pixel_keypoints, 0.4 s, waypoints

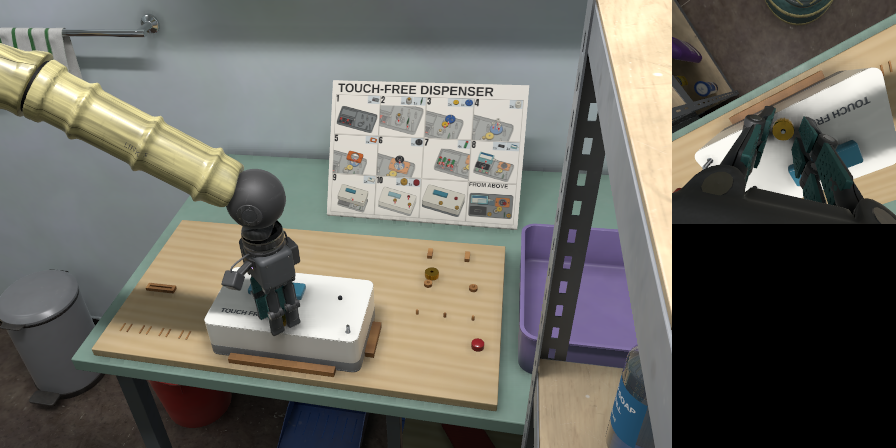R -97 147 1078, 8 79 60, -54 -47 70, 34. Base. Camera 866, -8 -80 -59

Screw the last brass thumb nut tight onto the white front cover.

R437528494455625494438599494 B500500500
